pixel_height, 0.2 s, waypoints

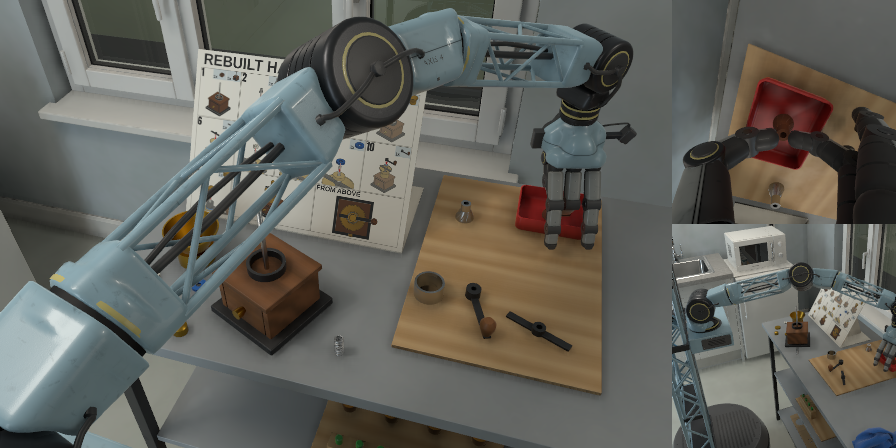R 371 721 868, 0 100 0, -1 0 -100, 10, tips 0 -19 158, 30 97 176, 0 15 160, -30 95 176. Base. Camera 769, -2 66 75, 100 3 0

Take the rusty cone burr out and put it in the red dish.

R554203044500500500490t500505498i500500500m500492496r500500500 B500500500
